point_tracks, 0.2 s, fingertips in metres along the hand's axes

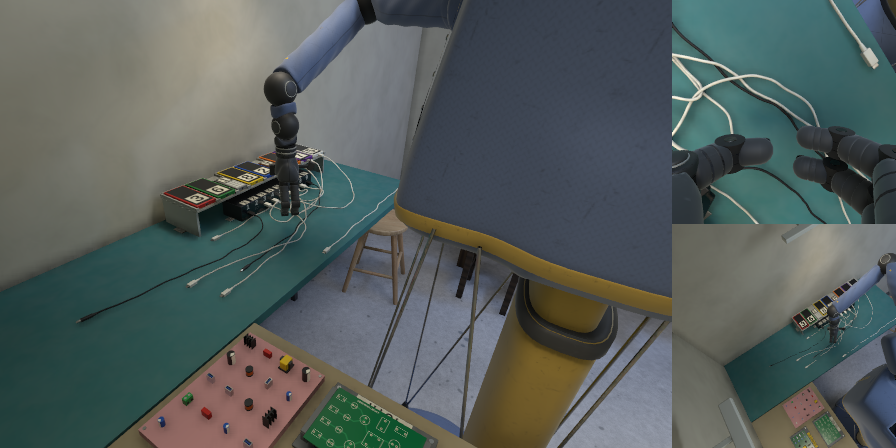R -151 -42 1156, -3 89 46, 26 46 -85, 19, tips 0 -21 159, 15 20 160, -15 20 160. Base. Camera 629, 5 -87 -49
0: (285.7, 173.2, 1.100)
1: (285.8, 207.0, 1.172)
2: (287.7, 212.3, 1.139)
3 thumb: (0.000, -0.021, 0.159)
4 index: (0.015, 0.020, 0.160)
5 middle: (-0.015, 0.020, 0.160)
base: (0.000, 0.000, 0.000)

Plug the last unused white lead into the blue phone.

0: (296.3, 177.4, 1.084)
1: (294.4, 211.4, 1.156)
2: (299.4, 216.6, 1.126)
3 thumb: (0.000, -0.022, 0.159)
4 index: (0.015, 0.021, 0.160)
